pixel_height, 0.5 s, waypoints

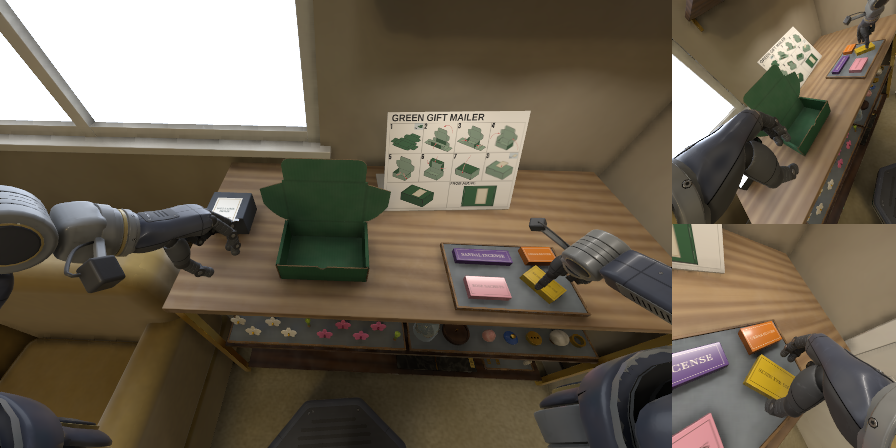R 533 589 322, 0 100 0, 86 0 51, 71, tips 15 4 125, 24 90 125, 6 90 125, -10 41 66, -21 39 60. L -197 380 244, 19 98 2, -59 13 -79, 36, tips 16 -21 125, 24 -72 126, 6 -72 125, -10 -40 66, -21 -39 59. Base. Head -3 50. Camera 647, 0 77 64, 100 0 0

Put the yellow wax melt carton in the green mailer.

R543282028500501500501t500500500i500500500m501500500r500500500l500500500 L218257266500500500501t500500500i500500500m500500500r500500500l499500500 B500500500
